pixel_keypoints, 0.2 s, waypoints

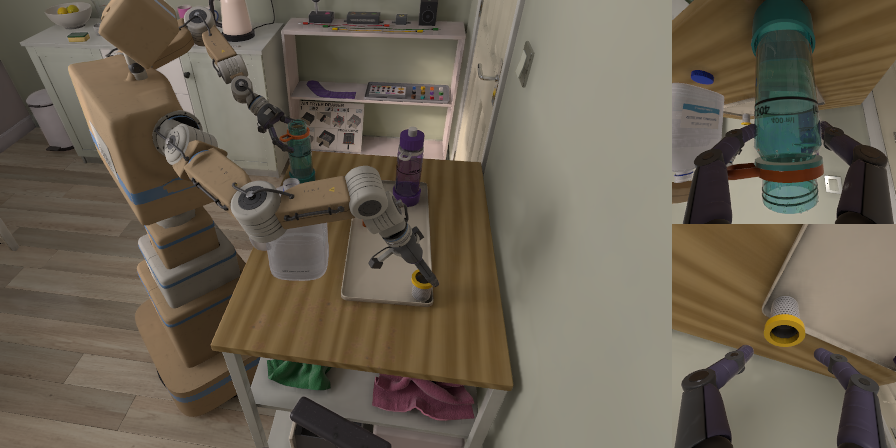R 202 101 1006, 49 52 70, -36 -61 71, 71, tips 0 -44 146, 0 43 147. L -119 -250 1352, 72 69 1, 55 -57 61, 65, tips 0 45 146, 0 -37 146. Base. Camera 847, -3 -75 -66

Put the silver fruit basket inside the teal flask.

R566538517597597514575554518t500501500i500501500 L433339501468371498453387504t500463491i500551477 B500501501
